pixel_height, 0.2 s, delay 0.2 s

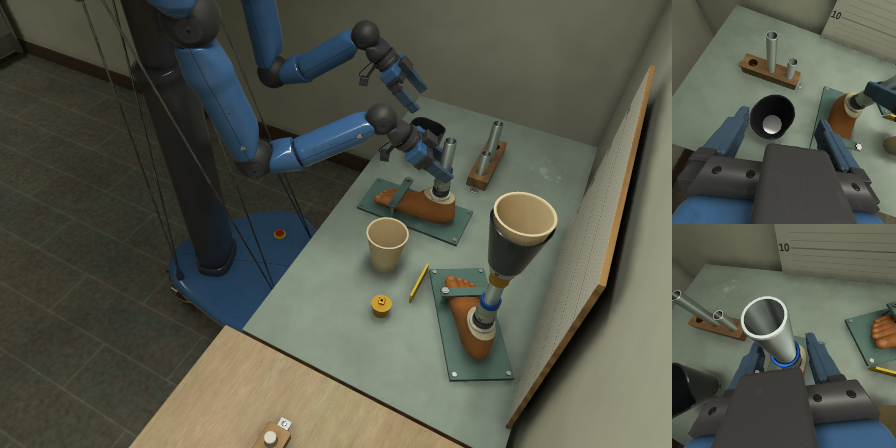R 277 855 973, 77 64 -5, -7 1 -100, 59. L 227 806 1214, 67 70 -23, -32 0 -95, 94. Base. Camera 1044, 0 74 67, 100 0 0

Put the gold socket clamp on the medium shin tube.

R441164199500500500500 L417096238 B500500500
